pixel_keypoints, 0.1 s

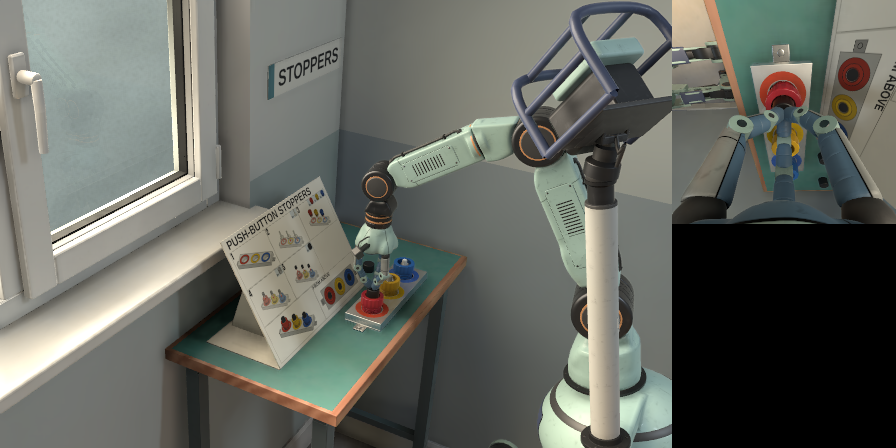R 86 132 1779, -5 89 44, -49 -41 77, 0, tips 0 -8 147, 7 3 147, -6 4 147. Base. Camera 997, 5 -89 -44

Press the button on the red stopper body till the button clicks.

R539523504539596503534590503t500509496i489495494m510494494 B500500500
